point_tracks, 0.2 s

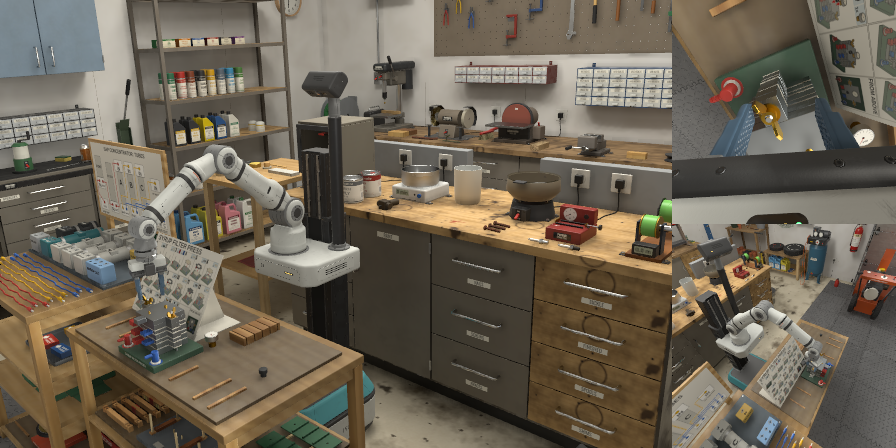R -603 227 1997, 4 96 28, 87 -17 45, 60. Base. Camera 954, -5 -96 -29
0: (145.6, 257.9, 1.963)
1: (137.8, 295.3, 1.979)
2: (162.5, 289.9, 2.015)
base: (0.000, 0.000, 0.000)

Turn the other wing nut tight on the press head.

0: (149.6, 255.2, 1.988)
1: (143.1, 293.0, 1.996)
2: (165.4, 285.9, 2.047)
